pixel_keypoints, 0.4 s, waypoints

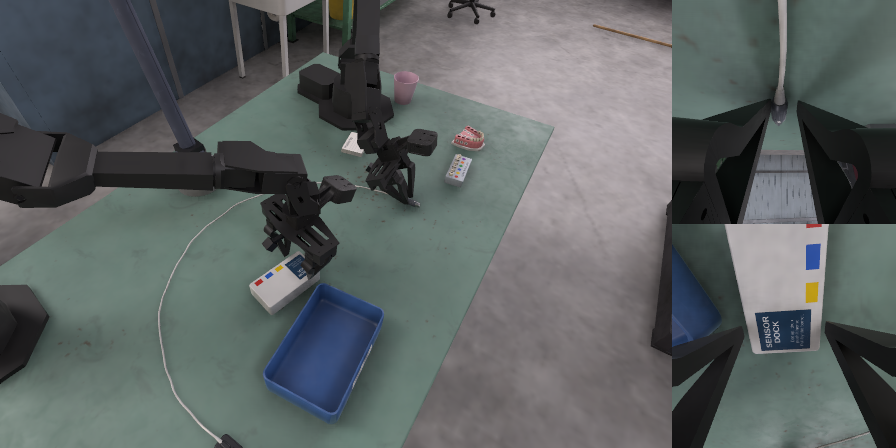R -64 67 695, -2 67 74, -68 -55 48, 66. L 155 -59 849, 49 74 46, 49 -67 56, 21. Camera 608, 2 -66 -75

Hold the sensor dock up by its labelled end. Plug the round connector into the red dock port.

R460487509481577509450534509 L547389496574452493568467497
